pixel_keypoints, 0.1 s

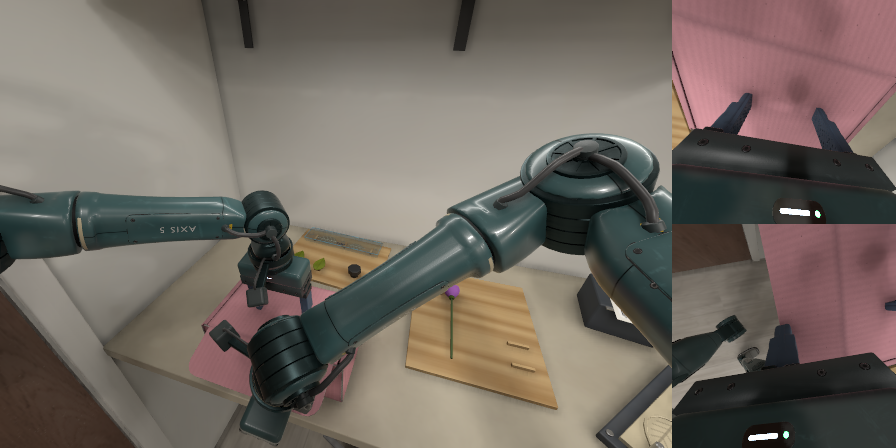R -90 257 431, -21 63 74, 29 -69 67, 0. L -99 156 549, 2 80 60, -95 -16 25, 85. Base. Camera 548, 0 -84 -54

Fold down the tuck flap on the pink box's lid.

R442722467426787437435759452 L437543498419602502476624495 B500500500
